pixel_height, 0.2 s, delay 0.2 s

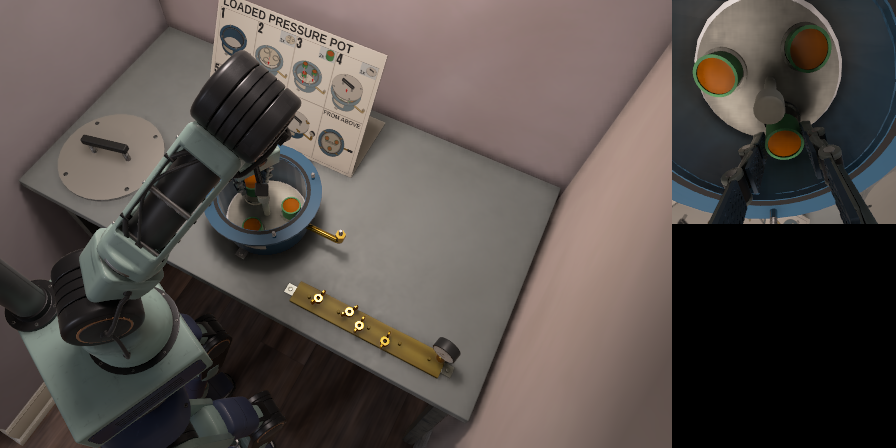R -182 997 646, -13 97 21, -85 0 -53, 42. Camera 1072, 0 88 48, 100 0 0

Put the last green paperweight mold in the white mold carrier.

R253186056500500500498
